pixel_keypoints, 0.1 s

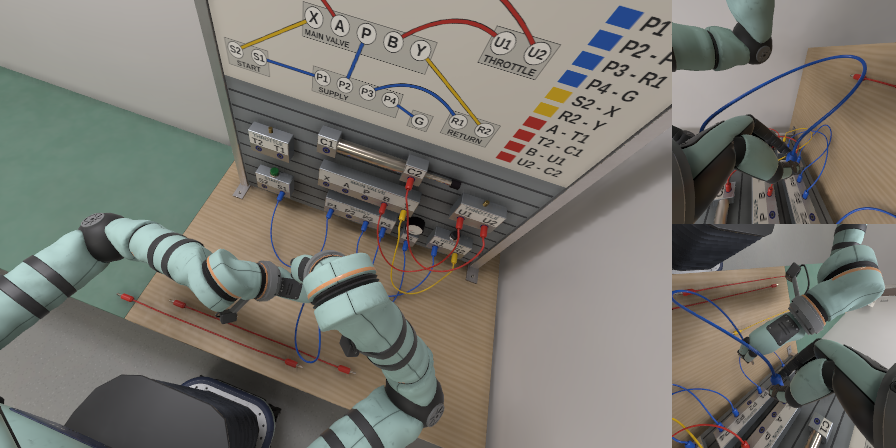R -15 73 529, 37 2 93, -92 -15 37, 2, tips 12 30 104, 13 52 105, 6 38 54. L -49 117 622, 18 -3 98, -94 -28 17, 2, tips 13 -29 105, 13 -51 106, 6 -37 54. Base. Camera 809, 11 -49 -86

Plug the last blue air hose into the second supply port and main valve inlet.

R458578502497566504488563500t501507498i501494498m500500500 L458611502472586500480589502t501492498i501508498m500500500 B502465500
